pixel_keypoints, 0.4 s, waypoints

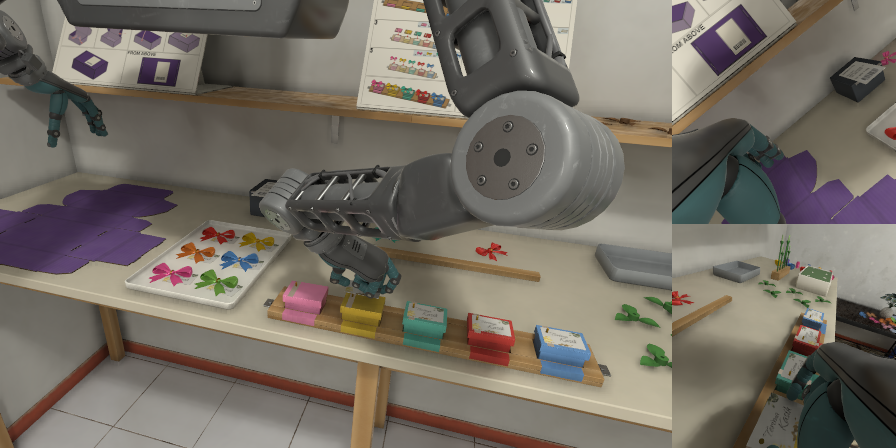R 49 112 730, 4 72 70, 97 15 -21, 33, tips 17 13 113, 16 78 114, 6 45 63, -10 43 56. L -555 -190 902, -4 91 42, -39 38 -84, 96, tips 15 12 123, 21 -106 124, 4 -106 125, -13 -107 122. Base. Camera 476, 5 -91 -41

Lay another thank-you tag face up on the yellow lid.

R528527501516594499538601503t500506499i501494499m500500500r500500500 L230280501218376500266360500 B499500500
